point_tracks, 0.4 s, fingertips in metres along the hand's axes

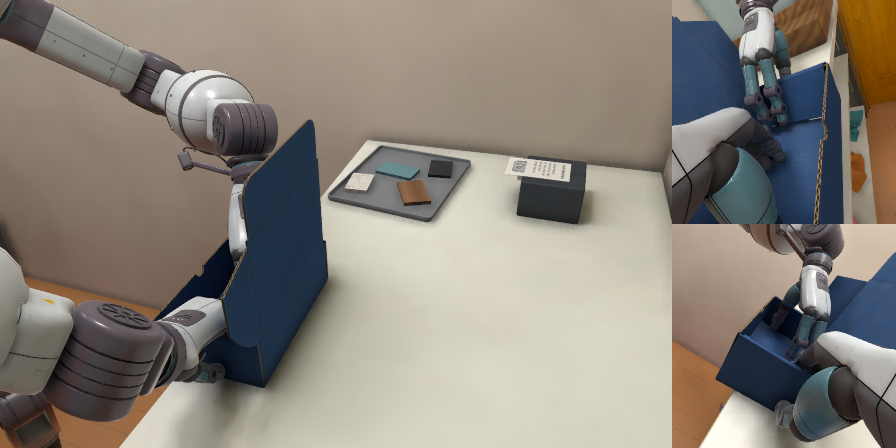R -156 196 727, 12 72 69, 35 -68 64, 37, tips 25 63 148, 30 123 155, 5 119 156. L -124 103 877, 6 85 52, -21 -50 84, 91, tips 20 0 152, 29 -111 155, 5 -112 154. Base. Camera 1370, -5 -85 -53
0: (187.3, 318.1, 0.645)
1: (204.5, 392.2, 0.709)
2: (226.0, 354.9, 0.746)
3 thumb: (0.025, 0.063, 0.148)
4 index: (0.030, 0.123, 0.155)
5 middle: (0.005, 0.119, 0.156)
10: (245.0, 223.9, 0.815)
11: (253.1, 268.7, 0.924)
12: (259.4, 311.0, 0.831)
13 thumb: (0.020, 0.000, 0.152)
14 index: (0.029, -0.111, 0.155)
15 middle: (0.005, -0.112, 0.154)
base: (0.000, 0.000, 0.000)

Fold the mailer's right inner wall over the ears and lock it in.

0: (190.1, 319.9, 0.648)
1: (206.6, 393.6, 0.712)
2: (228.0, 356.6, 0.749)
3 thumb: (0.024, 0.062, 0.147)
5 middle: (0.005, 0.115, 0.156)
10: (246.2, 232.9, 0.824)
11: (253.6, 276.1, 0.932)
12: (259.3, 318.4, 0.841)
13 thumb: (0.022, -0.004, 0.153)
14 index: (0.029, -0.112, 0.155)
15 middle: (0.005, -0.113, 0.155)
